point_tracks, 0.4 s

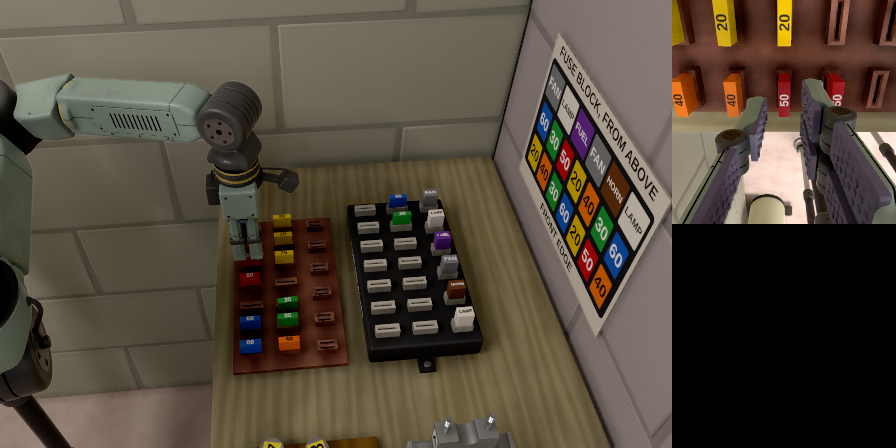R -140 28 997, -1 69 73, 10 72 -68, 24. Base. Camera 823, 1 -69 -73
0: (238.7, 185.6, 0.910)
1: (246.5, 230.8, 1.012)
2: (246.5, 251.4, 0.982)
base: (0.000, 0.000, 0.000)

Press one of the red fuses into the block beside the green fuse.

0: (239.7, 192.0, 0.920)
1: (247.2, 236.2, 1.022)
2: (247.3, 256.8, 0.991)
